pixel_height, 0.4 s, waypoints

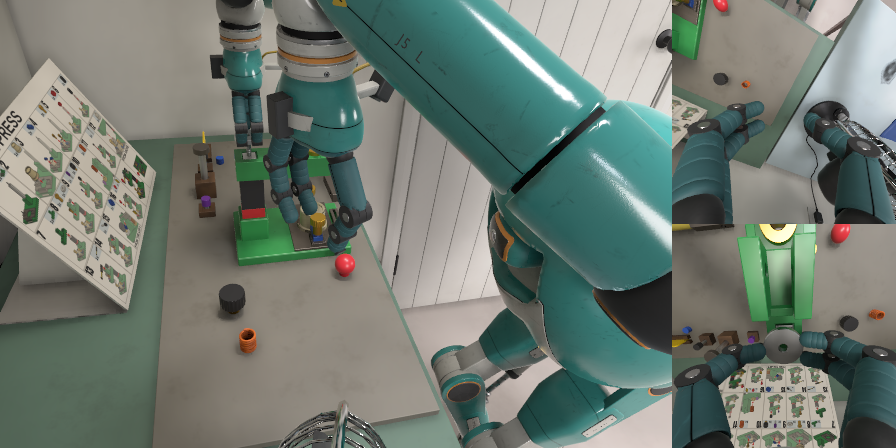R -125 373 712, 0 100 0, 22 0 -98, 33, tips 0 -27 130, 12 23 131, -12 24 130. L -4 275 364, 2 100 2, 60 1 -80, 43, tips 0 31 145, 12 -30 147, -12 -29 146. Base. Camera 599, 3 61 80, 100 -5 0

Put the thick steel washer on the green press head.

R247139220500500500486t500506497i500495499m500496499 L317220324500500500499t500500500i500500500m500500500 B500500500
